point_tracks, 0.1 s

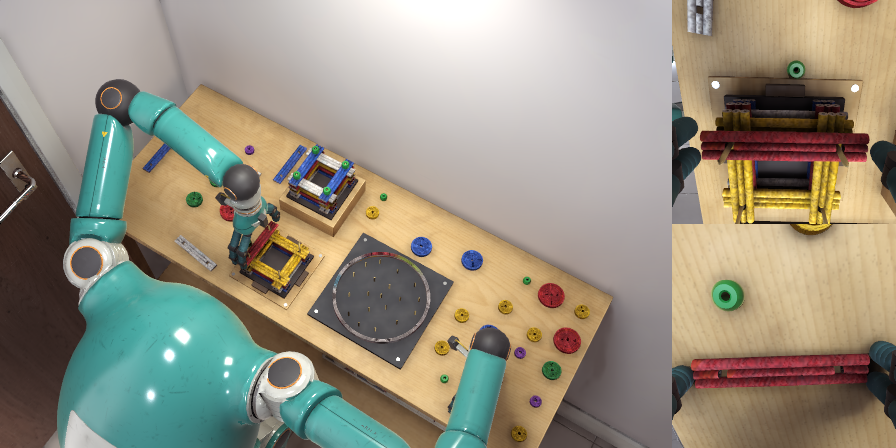R 290 337 1629, 3 47 88, 67 -66 33, 120, tips 0 -71 145, 12 66 146, -12 66 146. L -175 34 1719, 5 50 87, 56 -73 39, 119, tips 0 70 145, 12 -67 146, -12 -67 147. Base. Camera 1612, -2 -48 -88
0: (480.7, 365.3, 1.523)
1: (452.2, 407.6, 1.606)
2: (492.9, 359.0, 1.653)
3: (0.000, -0.071, 0.145)
4: (0.012, 0.066, 0.146)
5: (-0.012, 0.066, 0.146)
10: (248.7, 211.0, 1.615)
11: (274.8, 215.7, 1.747)
12: (237.4, 262.0, 1.692)
13: (0.000, 0.070, 0.145)
14: (0.012, -0.067, 0.146)
15: (-0.012, -0.067, 0.147)
base: (0.000, 0.000, 0.000)

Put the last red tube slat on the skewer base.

0: (480.5, 365.7, 1.524)
1: (454.8, 404.6, 1.610)
2: (490.3, 362.2, 1.650)
3: (0.000, -0.065, 0.145)
4: (0.012, 0.060, 0.146)
5: (-0.012, 0.060, 0.146)
10: (241.3, 198.9, 1.610)
11: (271.8, 205.5, 1.740)
12: (226.2, 249.9, 1.688)
13: (0.000, 0.074, 0.145)
14: (0.012, -0.071, 0.146)
15: (-0.012, -0.071, 0.147)
